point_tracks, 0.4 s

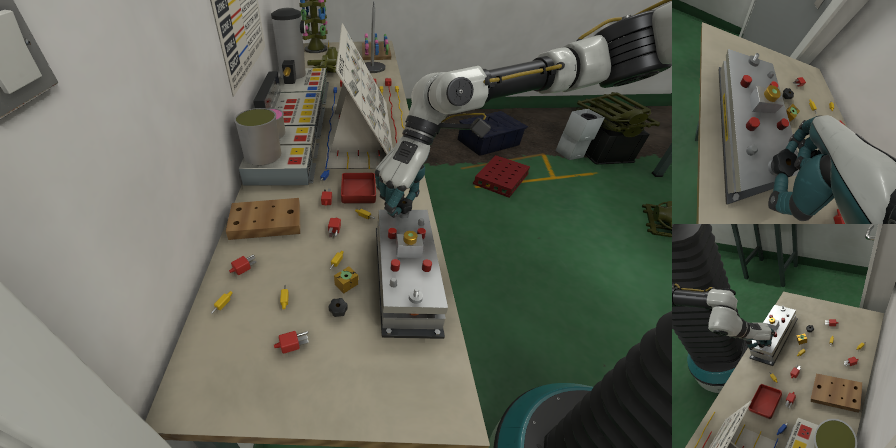R 134 -29 725, 5 74 67, -66 53 -54, 15, tips 16 26 106, 17 68 107, 6 43 70, -10 40 62, -21 40 56. Base. Camera 550, -4 -74 -67
0: (406.5, 156.9, 0.644)
1: (406.3, 204.0, 0.734)
2: (396.7, 212.8, 0.715)
3: (0.016, 0.026, 0.106)
4: (0.017, 0.068, 0.107)
5: (0.006, 0.043, 0.070)
6: (-0.010, 0.040, 0.062)
7: (-0.021, 0.040, 0.056)
base: (0.000, 0.000, 0.000)

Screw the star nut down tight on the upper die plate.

0: (407.7, 156.3, 0.644)
1: (406.7, 207.2, 0.725)
2: (397.3, 209.1, 0.722)
3: (0.018, 0.034, 0.104)
4: (0.018, 0.061, 0.104)
5: (0.006, 0.043, 0.066)
6: (-0.010, 0.040, 0.059)
7: (-0.021, 0.040, 0.054)
base: (0.000, 0.000, -0.001)
